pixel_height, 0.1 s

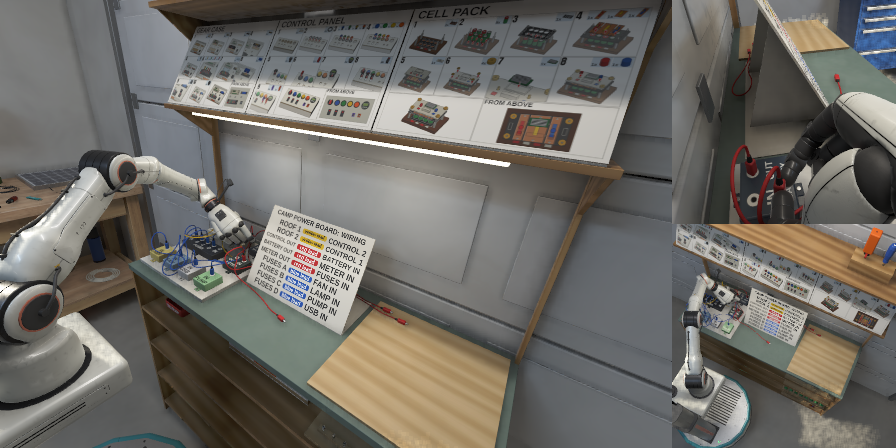R -303 580 1105, 52 80 29, 50 -1 -87, 0, tips 24 51 154, 26 79 157, 9 64 88, -15 61 79, -31 59 72. Base. Camera 662, 3 40 91, 100 -6 0

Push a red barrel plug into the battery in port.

R256239079501501500500t501507497i501492496m500500500r500500500l501500500 B500500500
